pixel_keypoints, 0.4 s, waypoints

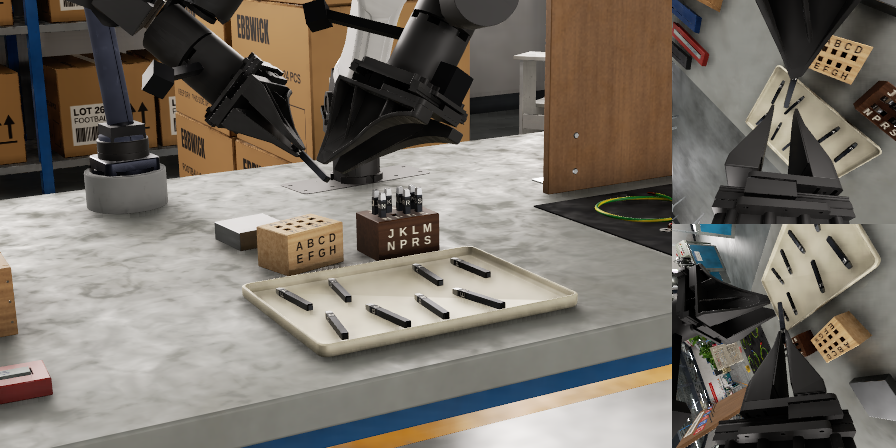R -42 -75 1062, 75 64 -16, -61 77 20, 5. L 0 -62 1028, -44 90 2, 59 27 76, 25. Camera 330, -3 -97 -26

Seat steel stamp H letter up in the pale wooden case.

R387228490471368511457385515 L588252519560442492524412501
